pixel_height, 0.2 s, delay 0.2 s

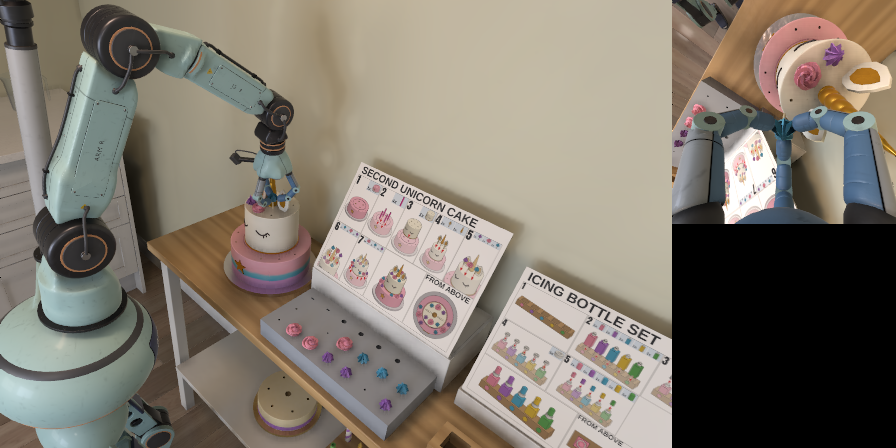R -110 623 1055, 0 99 10, 53 -9 84, 23, tips 0 -20 132, 17 10 131, -17 9 131. Base. Camera 845, 5 54 84, 100 -8 0

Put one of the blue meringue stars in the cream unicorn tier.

R270202206501500501485t500502499i497498499m502498499 B500500500
